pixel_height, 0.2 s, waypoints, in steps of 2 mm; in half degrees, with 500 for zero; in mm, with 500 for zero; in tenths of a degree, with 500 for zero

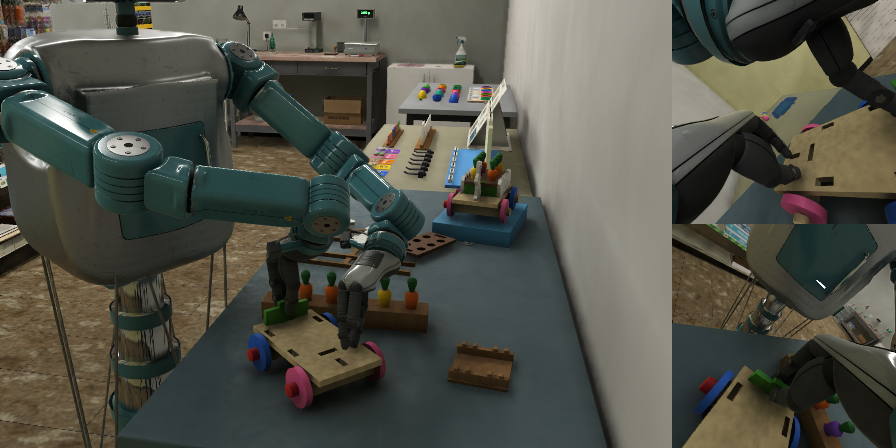R -84 468 986, -3 100 2, -51 -3 86, 6, tips 14 33 124, 23 53 126, 5 56 125. L 21 475 878, -14 93 -34, 36 37 85, 7, tips 15 -30 125, 16 -61 126, 6 -43 74. Base. Camera 1403, 0 32 95, 100 0 0

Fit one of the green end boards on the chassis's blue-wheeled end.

R284293476500500500514t501493499i500514499m500509500 L350322476500500500501t500500499i500500500m500500500 B500500500
